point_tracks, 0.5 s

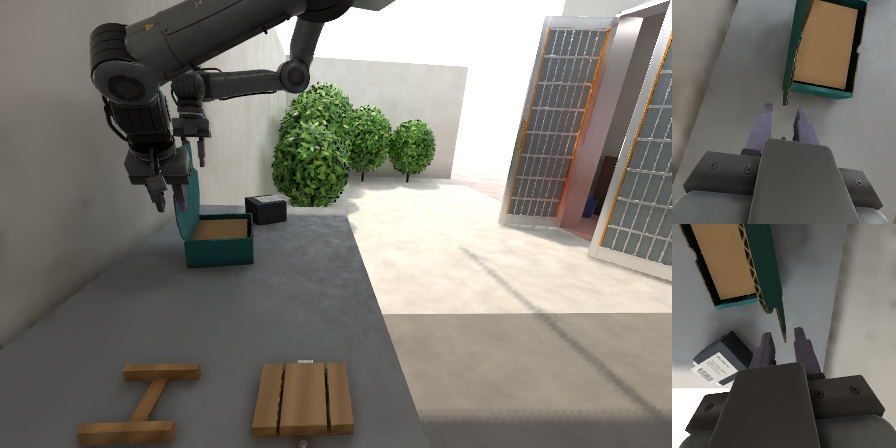R -413 -179 918, -2 97 22, -97 4 -25, 28. L -334 -42 639, -17 65 75, 97 -4 25, 30. Base. Camera 362, 5 -95 -32
0: (190.6, 118.9, 0.891)
1: (202.8, 161.9, 0.924)
2: (185.3, 161.8, 0.912)
10: (155.7, 154.9, 0.549)
11: (184.3, 202.2, 0.645)
12: (157.5, 202.6, 0.633)
base: (0.000, 0.000, 0.000)

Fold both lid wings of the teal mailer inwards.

0: (191.7, 130.1, 0.898)
1: (203.7, 172.4, 0.931)
2: (186.3, 172.3, 0.919)
10: (161.5, 172.2, 0.580)
11: (187.8, 214.8, 0.676)
12: (162.2, 215.6, 0.663)
